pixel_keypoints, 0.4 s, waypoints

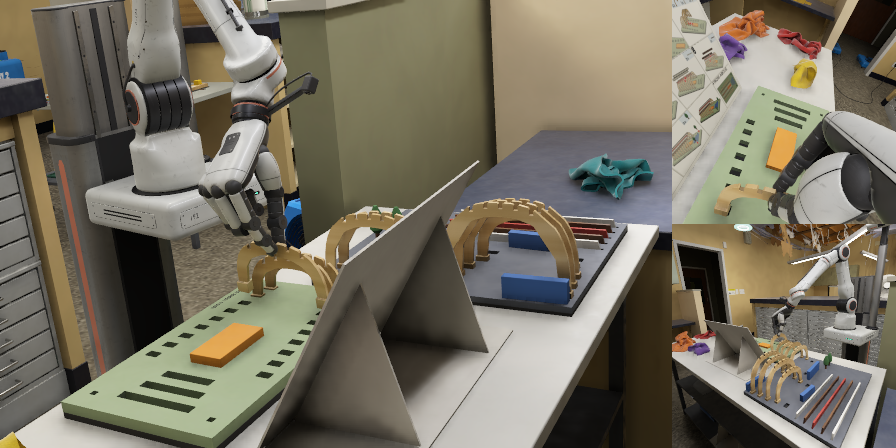R -100 28 1346, 37 90 23, -59 42 -69, 0, tips 22 56 176, 23 76 178, 9 64 89, -14 61 79, -31 59 72. Base. Camera 575, -10 -95 -31

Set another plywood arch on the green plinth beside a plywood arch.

R407422501441521502431532499t503518493i503482493m500499500r500500500l501500501 B500500500
